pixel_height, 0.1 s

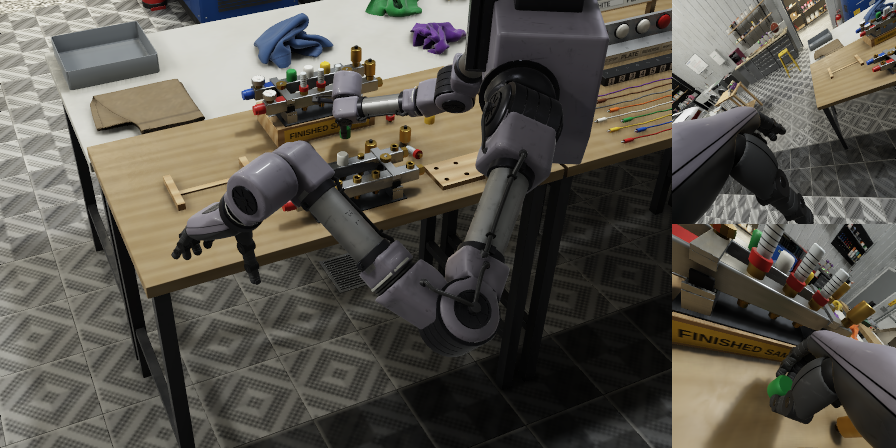R 16 1282 2074, 0 100 1, 9 -1 100, 23, tips 15 28 124, 22 65 125, 5 66 125, -12 41 59, -27 38 54. L -172 877 1040, 0 100 0, 76 0 -65, 96, tips 15 12 123, 26 -105 124, 5 -106 125, -16 -106 122, -40 -102 103. Base. Camera 1335, 0 61 79, 100 1 0

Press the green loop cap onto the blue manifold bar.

R340128082500495500485t502519494i499490497m500491496r500501499l500501499 L227260458t500500500 B500500500
